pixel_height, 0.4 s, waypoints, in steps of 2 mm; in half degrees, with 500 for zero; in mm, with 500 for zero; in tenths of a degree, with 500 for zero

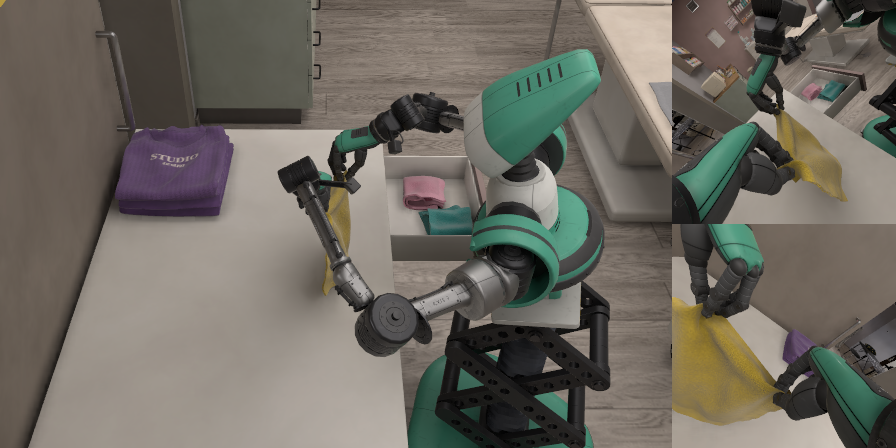R 25 1094 1392, -19 98 1, -98 -19 8, 1, tips 15 36 125, 21 51 126, 9 53 127, -13 47 121, -28 49 110. L -25 1074 1232, 1 100 5, -21 5 -98, 1, tips 16 -38 124, 21 -53 126, 4 -56 125, -13 -47 122, -28 -49 109. Base. Camera 2139, 1 67 74, 100 -1 0

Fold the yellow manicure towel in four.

R342174522500500500499t506542476i497477488m496485492r500500500l500500500 L320212533500500500499t505460477i497526487m501510495r500499500l500500500 B500500500
